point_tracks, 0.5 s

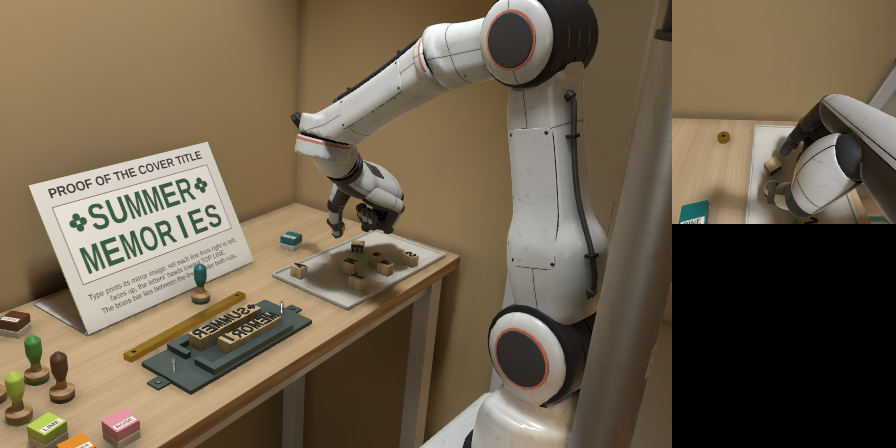R 33 5 1348, -22 69 69, 87 -17 45, 24, tips 21 35 176, 21 98 178, 9 62 106, -14 57 94, -30 56 85. Base. Camera 571, 5 -93 -37
0: (368.3, 179.6, 1.265)
1: (342.5, 227.4, 1.338)
2: (362.2, 223.5, 1.358)
3: (0.021, 0.035, 0.176)
4: (0.021, 0.098, 0.178)
5: (0.009, 0.062, 0.106)
6: (-0.014, 0.057, 0.094)
7: (-0.030, 0.056, 0.085)
base: (0.000, 0.000, 0.000)

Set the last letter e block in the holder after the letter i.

0: (356.4, 192.6, 1.267)
1: (346.6, 227.2, 1.370)
2: (369.0, 228.3, 1.366)
3: (0.022, 0.035, 0.176)
4: (0.022, 0.098, 0.178)
